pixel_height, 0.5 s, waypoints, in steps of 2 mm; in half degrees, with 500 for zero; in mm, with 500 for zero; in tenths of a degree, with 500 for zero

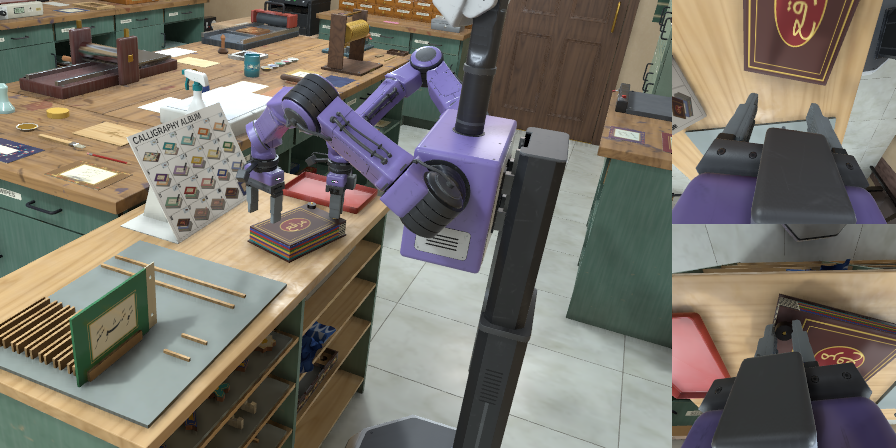R 62 745 1616, 0 100 0, -25 0 -97, 25. L -125 691 1462, 3 100 4, 77 0 -64, 71. Base. Camera 1614, 4 44 90, 100 -8 0

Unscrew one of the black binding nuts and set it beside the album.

R335210434500616499510 L263211462500500500500 B500500500
